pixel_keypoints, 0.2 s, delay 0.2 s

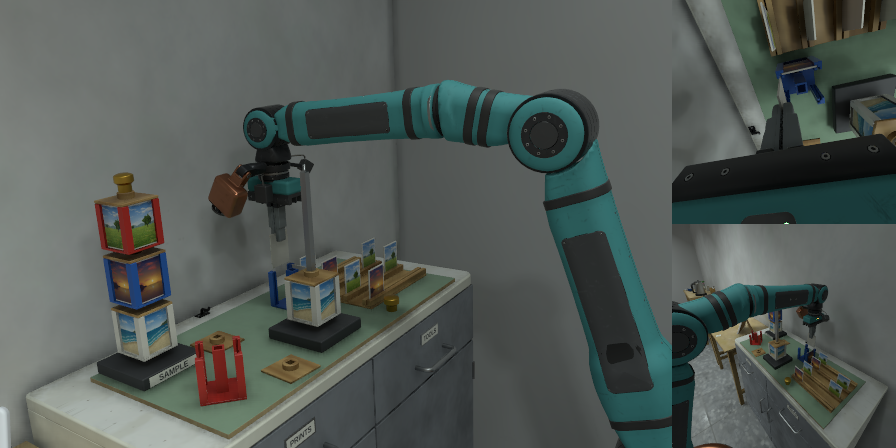R -120 23 1349, 5 96 26, 81 11 -58, 1. Camera 520, -6 -96 -26

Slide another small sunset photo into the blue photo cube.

R438436502439520501445522503
